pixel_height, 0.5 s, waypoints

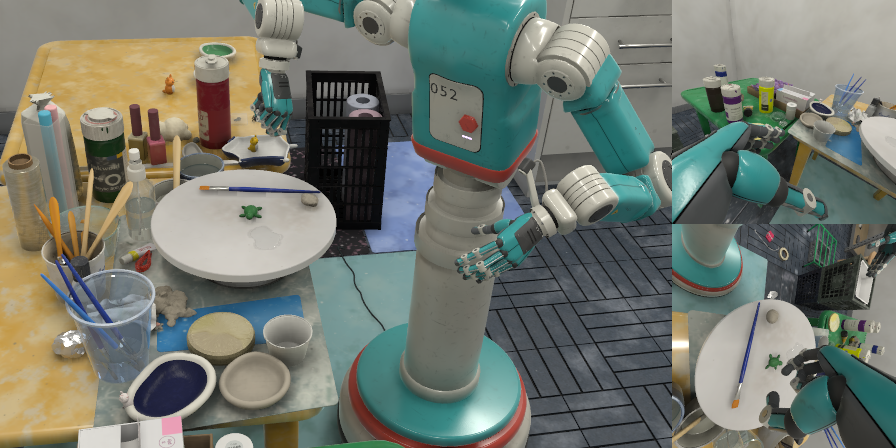R -89 605 1107, -54 84 11, 56 45 -69, 11, tips 11 16 72, 11 46 73, 4 29 49, -7 26 44, -14 26 39. L 199 641 865, -78 53 34, 37 -4 93, 63, tips 10 8 81, 14 -69 82, 3 -70 83, -8 -70 80, -19 -69 68. Camera 793, 2 58 82, 100 -4 0

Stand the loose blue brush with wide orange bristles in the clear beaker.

R277147155467563455501t500500500i499500500m500499501r500500499l500500500 L469246152500500500500
